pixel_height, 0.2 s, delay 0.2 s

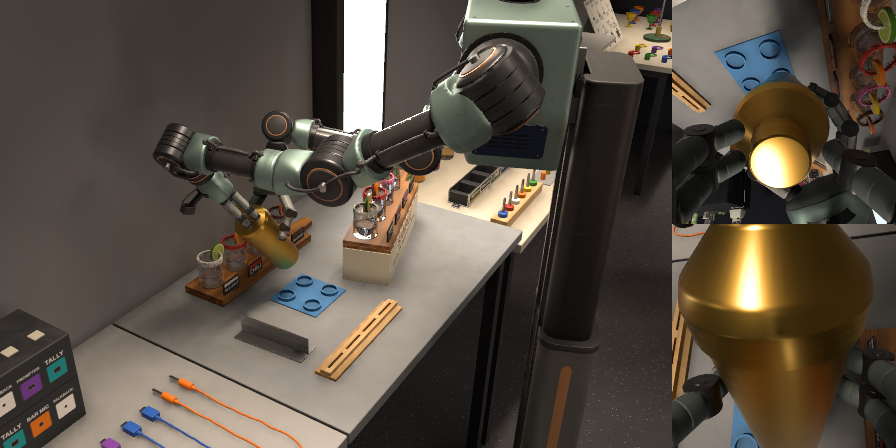R -151 787 1390, -10 83 -55, -87 20 46, 63, tips 0 -41 145, 12 40 147, -12 40 146. L -196 709 1342, 41 80 44, -61 -12 78, 52, tips 0 35 145, 12 -34 147, -12 -34 147. Base. Camera 970, 0 48 88, 100 0 0

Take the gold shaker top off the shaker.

R266232184500500500486t500544483i500461488m500463490 L241211261500500500493t500495500i500505500m500505500 B500500500
